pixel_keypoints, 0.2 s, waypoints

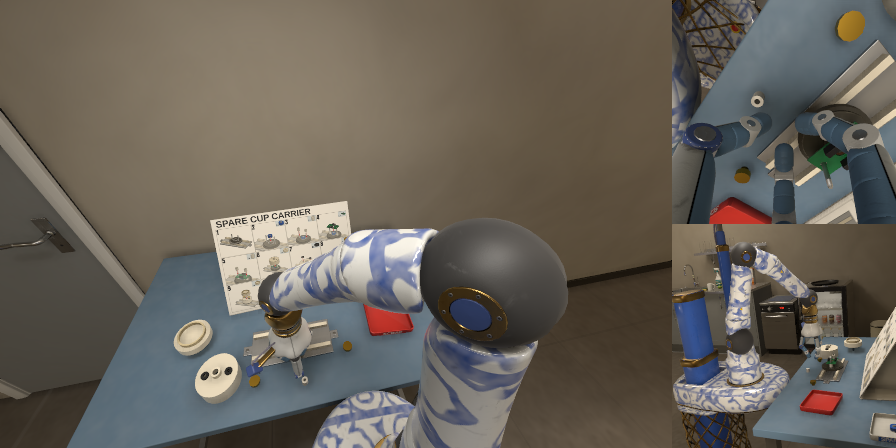R -98 321 572, 0 79 61, -37 -56 74, 25, tips 0 -21 147, 17 10 146, -18 10 147. Base. Camera 679, 0 -80 -60

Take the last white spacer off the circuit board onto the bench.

R442629526449687516450655529t500500500i500500500m500500500 B500500500
